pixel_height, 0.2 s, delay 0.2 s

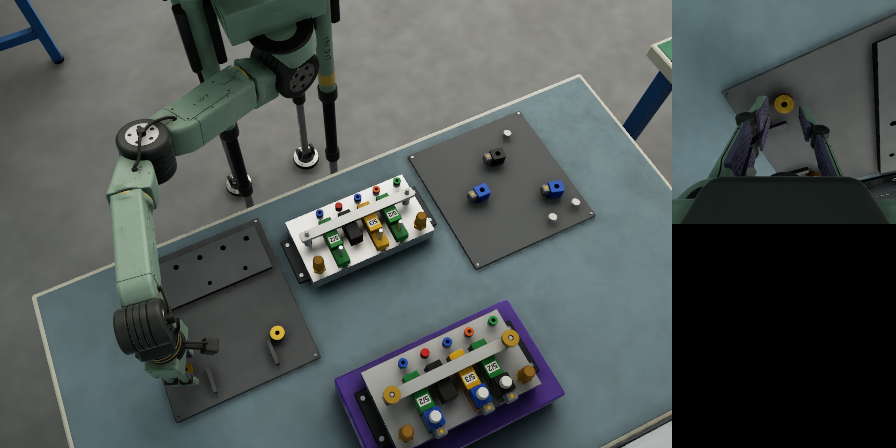R -296 1106 264, 0 100 0, -3 0 100, 39. Base. Camera 1149, -2 90 44, 100 2 0

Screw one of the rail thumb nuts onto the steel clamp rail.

R186367032500500500500 B500500500
